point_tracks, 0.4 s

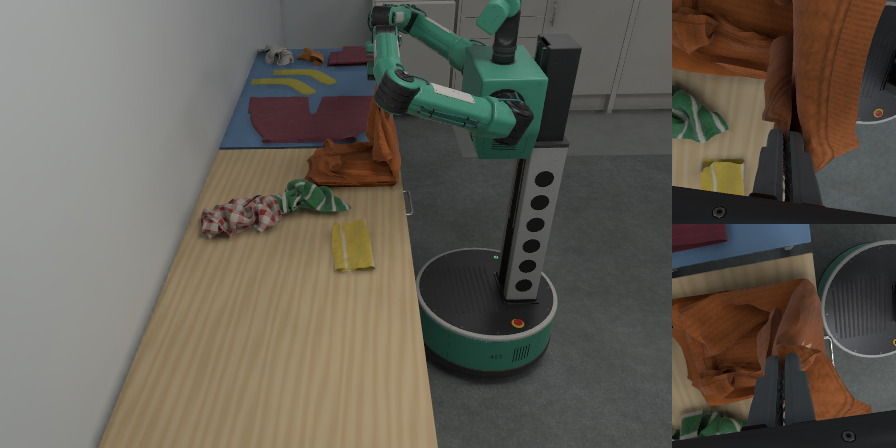R 166 -548 2173, 2 83 56, 100 -1 -3, 3. L 160 -422 1991, 2 82 57, 100 -1 -3, 3. Base. Camera 1896, -3 -82 -57
0: (380.7, 41.3, 2.105)
1: (377.0, 74.0, 2.173)
2: (383.3, 73.9, 2.172)
10: (383.5, 62.9, 1.923)
11: (386.1, 97.7, 1.991)
12: (379.1, 97.7, 1.992)
base: (0.000, 0.000, 0.000)

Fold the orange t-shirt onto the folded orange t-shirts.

0: (380.1, 41.6, 2.106)
1: (376.9, 74.2, 2.174)
2: (382.3, 74.1, 2.173)
10: (382.8, 63.2, 1.924)
11: (385.0, 97.9, 1.992)
12: (379.0, 98.0, 1.992)
